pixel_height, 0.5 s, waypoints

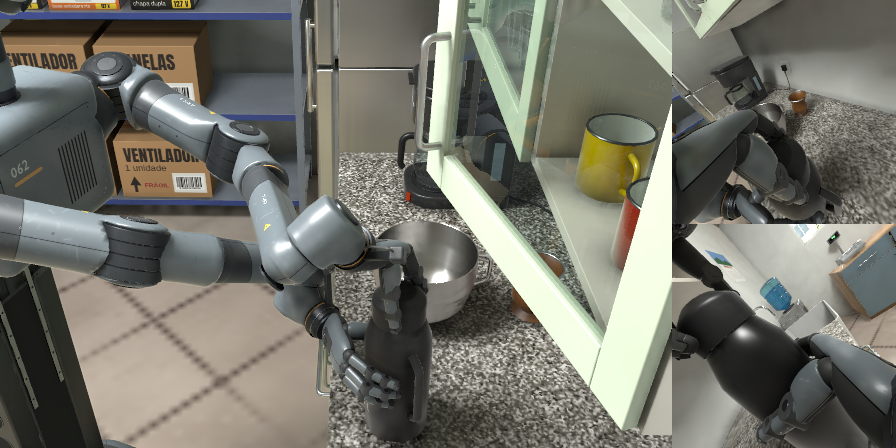R 94 824 805, 96 15 -22, -22 -1 -97, 96, tips 17 -11 122, 29 109 121, 6 104 126, -18 106 121. L 99 696 799, 28 95 -12, -43 1 -90, 76, tips 18 -1 125, 28 -93 127, 6 -94 125, -17 -91 121. Camera 963, 0 57 82, 100 1 0

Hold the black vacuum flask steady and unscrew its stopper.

R397360139501500502490t498531502i501474505m500471499r499491502 L403303265500559501520t499510498i501487497m500488499r499487500
